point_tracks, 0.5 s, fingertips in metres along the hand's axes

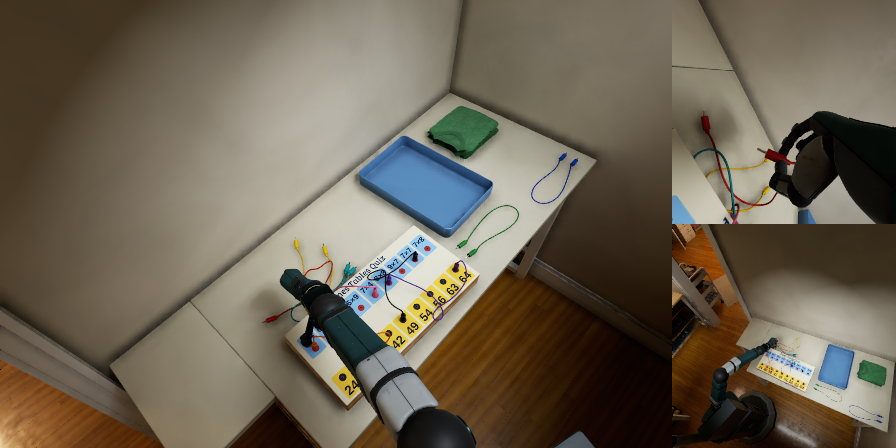R -85 154 1086, 13 16 98, -78 -59 20, 1, tips 17 34 107, 21 56 109, 7 45 63. Base. Camera 1098, -8 -61 -79
0: (290.0, 283.3, 0.969)
1: (304.4, 287.1, 1.084)
2: (297.9, 281.9, 1.088)
3 thumb: (0.017, 0.034, 0.107)
4 index: (0.021, 0.056, 0.109)
5 middle: (0.007, 0.045, 0.063)
base: (0.000, 0.000, 0.000)

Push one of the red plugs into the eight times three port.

0: (261.5, 267.4, 1.061)
1: (267.6, 288.0, 1.162)
2: (264.2, 281.9, 1.170)
3 thumb: (0.020, 0.054, 0.095)
4 index: (0.023, 0.037, 0.096)
